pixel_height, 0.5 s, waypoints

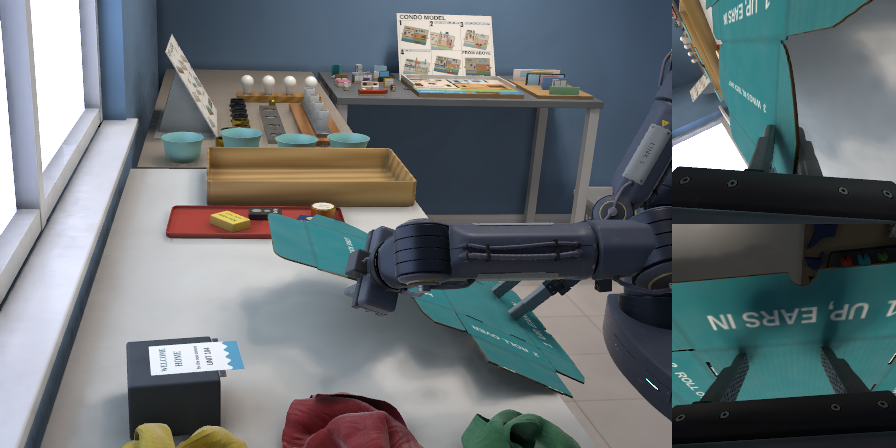R 321 589 1334, -74 67 -10, 13 0 -99, 80. L 49 489 1153, -32 53 79, -19 78 -60, 19. Base. Camera 596, 1 33 94, 100 -4 0

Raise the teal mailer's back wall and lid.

R506299009500500500500 L354282107500500500481 B500500500
